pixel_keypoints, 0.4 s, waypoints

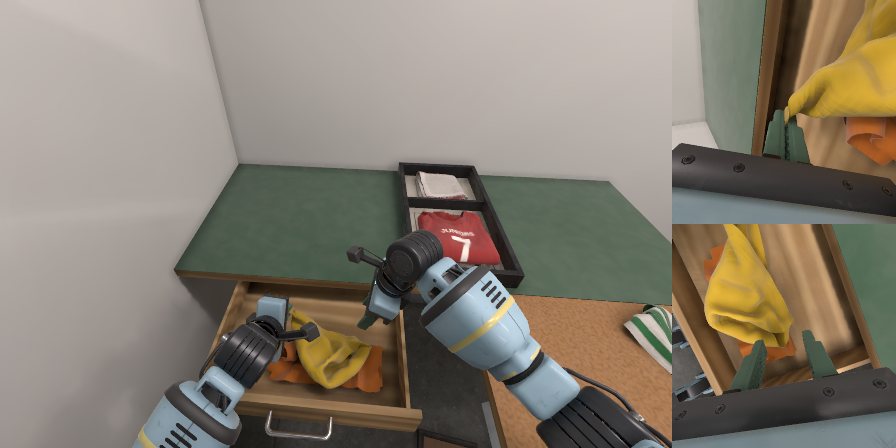R 64 186 646, -31 65 69, 27 -64 72, 44. L -109 188 674, 13 -6 99, -11 99 7, 2. Base. Head 5 42. Camera 1411, 0 -74 -67

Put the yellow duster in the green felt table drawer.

R550576539527643531531605530 L429659499449633499450619499 B500500500 E500499
